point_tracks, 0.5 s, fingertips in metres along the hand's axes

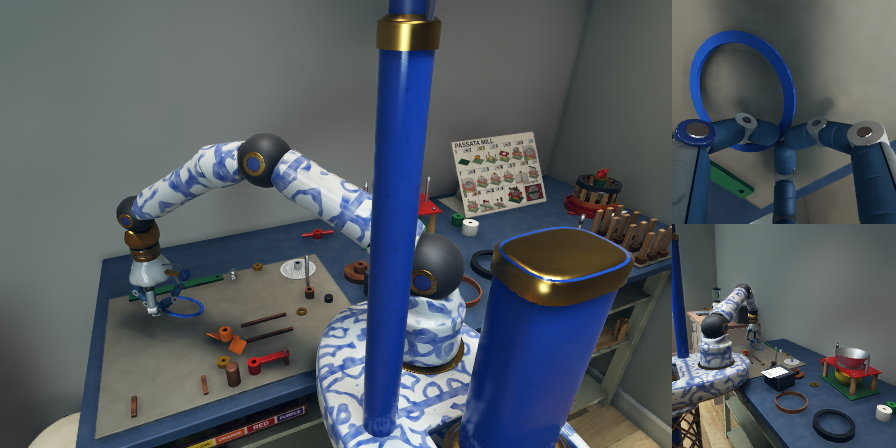R -414 200 967, 0 88 47, -74 31 -60, 5, tips 0 -13 133, 7 5 131, -7 5 131. Base. Camera 686, 0 -88 -47
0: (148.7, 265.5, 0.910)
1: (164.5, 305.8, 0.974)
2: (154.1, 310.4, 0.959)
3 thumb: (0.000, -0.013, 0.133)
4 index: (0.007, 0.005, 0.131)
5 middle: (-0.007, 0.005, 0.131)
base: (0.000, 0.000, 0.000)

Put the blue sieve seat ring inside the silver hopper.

0: (148.9, 265.4, 0.910)
1: (163.6, 306.1, 0.973)
2: (155.2, 309.8, 0.961)
3 thumb: (0.000, -0.009, 0.130)
4 index: (0.006, 0.003, 0.130)
5 middle: (-0.005, 0.003, 0.129)
base: (0.001, -0.102, -0.001)
